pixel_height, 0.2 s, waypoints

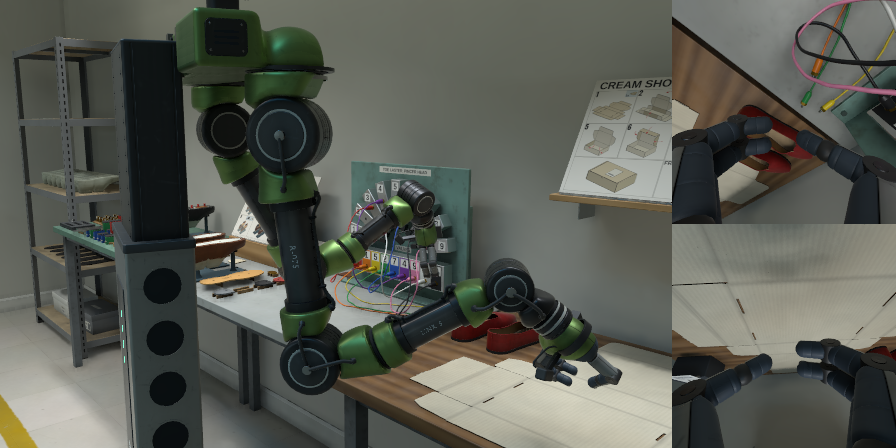R 412 440 979, 42 81 41, -70 0 72, 23, tips 0 -20 130, 12 20 130, -12 20 130. L 261 421 1622, 18 98 -6, 25 1 97, 23, tips 0 21 129, 12 -20 130, -12 -19 130. Base. Camera 564, 0 17 99, 100 1 0

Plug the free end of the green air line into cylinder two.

R582381124500500500501t500500500i500501500m500500500 L440298077489516497499t500500500i500500500m500500500 B500500500
